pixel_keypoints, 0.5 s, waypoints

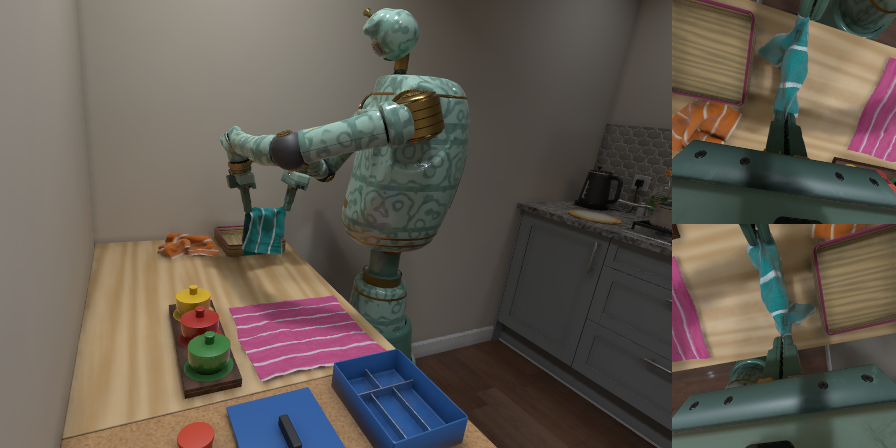R -161 -56 1320, -29 94 17, -47 -30 83, 2. L -276 -49 1259, 8 92 38, 47 30 -83, 3. Base. Camera 537, 10 -95 -28

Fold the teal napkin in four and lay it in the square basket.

R460422491452476487448473493 L404422485413480483409476490 B502498482
